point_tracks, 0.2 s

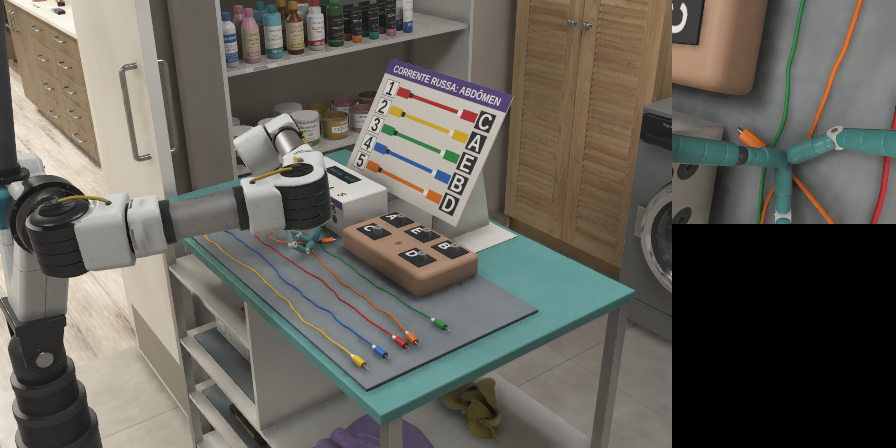R -40 60 1764, 45 75 48, -86 50 2, 1, tips 0 -3 165, 8 4 166, -7 4 167. Base. Camera 832, -4 -90 -44
0: (292.4, 209.3, 1.706)
1: (321.4, 247.0, 1.763)
2: (313.6, 251.6, 1.764)
3: (0.000, -0.003, 0.165)
4: (0.008, 0.004, 0.166)
5: (-0.007, 0.004, 0.167)
base: (0.000, 0.000, 0.000)

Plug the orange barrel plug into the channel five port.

0: (288.1, 212.1, 1.694)
1: (316.2, 248.5, 1.759)
2: (308.9, 253.4, 1.757)
3: (0.000, 0.000, 0.167)
4: (0.006, 0.003, 0.168)
5: (-0.004, 0.002, 0.168)
